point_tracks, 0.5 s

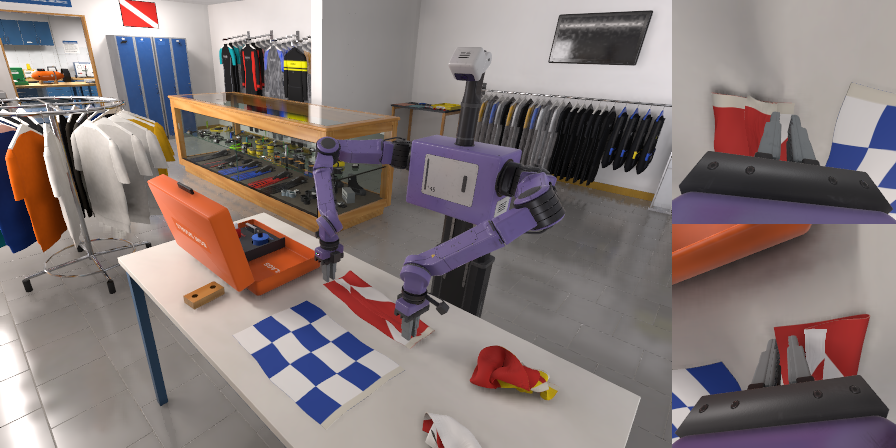R -25 190 1366, -2 91 41, 78 -24 57, 15. L 213 317 1097, -2 91 41, -78 24 -58, 14. Base. Camera 776, 2 -91 -41
0: (328.3, 246.1, 1.317)
1: (324.1, 277.0, 1.356)
2: (331.8, 273.9, 1.376)
10: (412.4, 297.6, 1.048)
11: (404.1, 334.3, 1.088)
12: (411.9, 329.5, 1.107)
base: (0.000, 0.000, 0.000)

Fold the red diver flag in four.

0: (328.0, 249.5, 1.322)
1: (323.8, 280.3, 1.361)
2: (331.5, 277.1, 1.382)
10: (410.6, 302.3, 1.050)
11: (404.0, 337.7, 1.094)
12: (408.6, 334.8, 1.105)
